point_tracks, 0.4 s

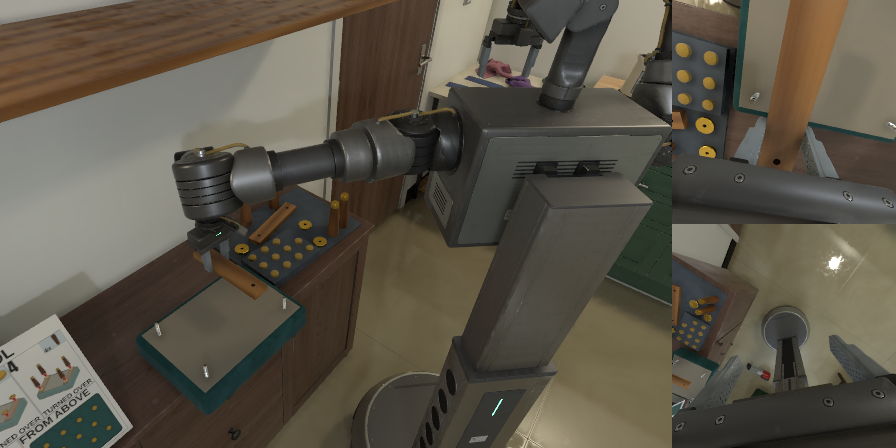R 425 -385 1115, -6 77 64, 99 -4 14, 110. L -304 95 1125, -6 77 64, -61 48 -63, 43. Base. Camera 970, 6 -77 -64
0: (518.4, 20.5, 1.039)
1: (478.7, 70.6, 1.106)
2: (526.7, 71.1, 1.125)
10: (210.3, 224.2, 1.049)
11: (206.0, 267.0, 1.105)
12: (225.3, 253.8, 1.145)
base: (0.000, 0.000, 0.000)

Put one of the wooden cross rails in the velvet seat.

0: (518.6, 20.5, 1.039)
1: (478.8, 70.6, 1.106)
2: (526.9, 71.1, 1.125)
10: (183.6, 252.7, 0.976)
11: (182.2, 295.7, 1.036)
12: (200.4, 282.9, 1.070)
